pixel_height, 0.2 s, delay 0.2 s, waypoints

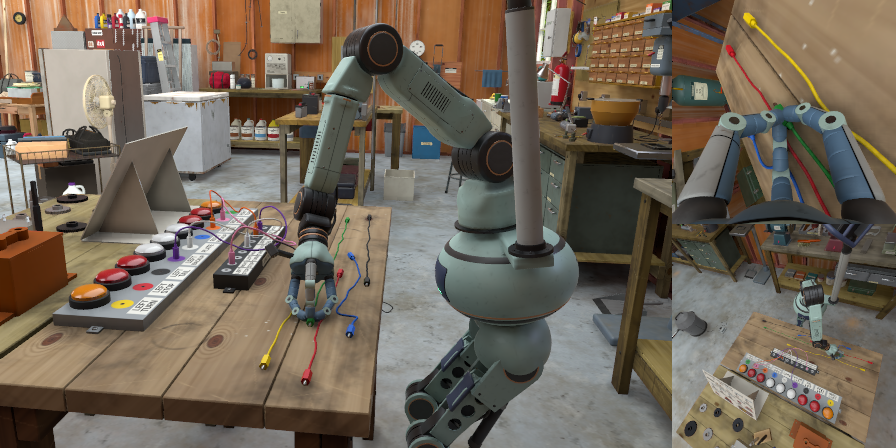R -41 451 977, 0 63 -77, 2 77 63, 3, tips 0 -8 143, 9 1 143, -11 0 144. Base. Camera 464, 0 27 96, 100 -1 0

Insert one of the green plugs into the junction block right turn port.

R309316008501499501497t500504498i489498495m512500495
